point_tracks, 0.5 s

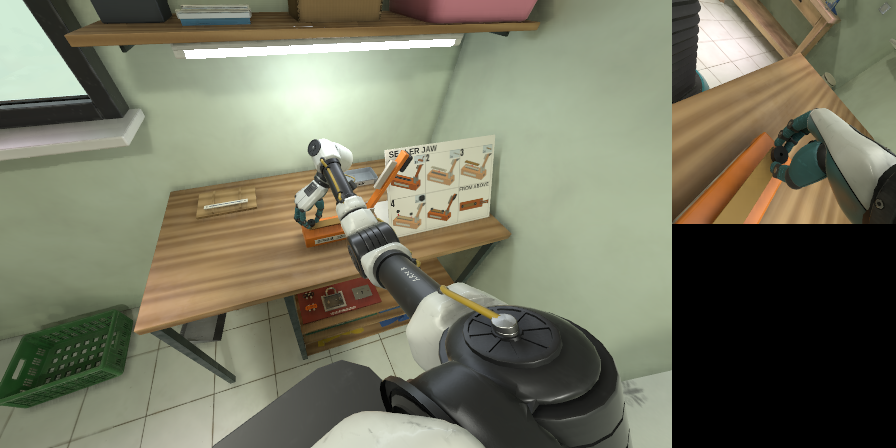R -81 -8 779, -2 68 73, -85 37 -37, 20, tips 15 28 124, 24 63 126, 6 63 126, -10 42 58, -21 41 53. Base. Head -34 45. Camera 1449, 2 -68 -73
0: (307.8, 192.2, 0.691)
1: (315.5, 218.4, 0.786)
2: (304.6, 223.0, 0.771)
3: (0.015, 0.028, 0.124)
4: (0.024, 0.063, 0.126)
5: (0.006, 0.063, 0.126)
6: (-0.010, 0.042, 0.058)
7: (-0.021, 0.041, 0.053)
base: (0.000, 0.000, 0.000)
head: (-0.595, 0.787)

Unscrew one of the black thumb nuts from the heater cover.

0: (308.0, 192.0, 0.691)
1: (313.2, 218.8, 0.784)
2: (307.3, 222.4, 0.773)
3: (0.015, 0.038, 0.122)
4: (0.023, 0.057, 0.124)
5: (0.006, 0.058, 0.123)
6: (-0.010, 0.042, 0.059)
head: (-0.592, 0.788)
